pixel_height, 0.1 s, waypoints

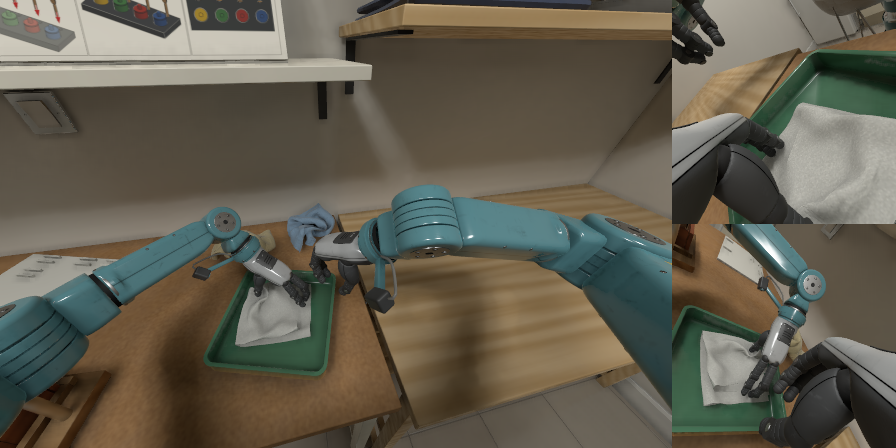R -5 341 261, -6 100 5, -79 -8 61, 30, tips 15 24 124, 21 68 125, 4 70 125. L -136 479 322, 2 100 0, -98 2 21, 96, tips 15 13 123, 21 -105 124, 4 -106 125. Base. Head -12 38. Camera 499, 0 62 79, 100 0 0

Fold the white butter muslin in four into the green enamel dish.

R332281158500498500499t500500500i500500500m500500500 L278293033500499499500t500499501i500499500m500501500 E499500
